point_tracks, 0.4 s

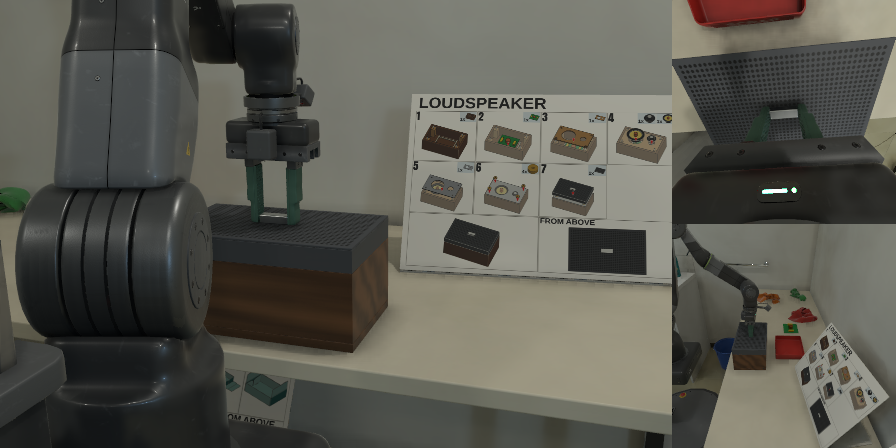R -79 -14 968, 1 97 26, 95 7 -32, 40. Base. Camera 381, -1 -97 -26
0: (271.3, 119.6, 0.937)
1: (253.6, 210.6, 0.978)
2: (295.8, 213.8, 0.959)
base: (0.000, 0.000, 0.000)

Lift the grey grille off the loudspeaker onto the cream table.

0: (270.8, 104.0, 0.933)
1: (266.9, 197.0, 0.967)
2: (281.1, 197.9, 0.961)
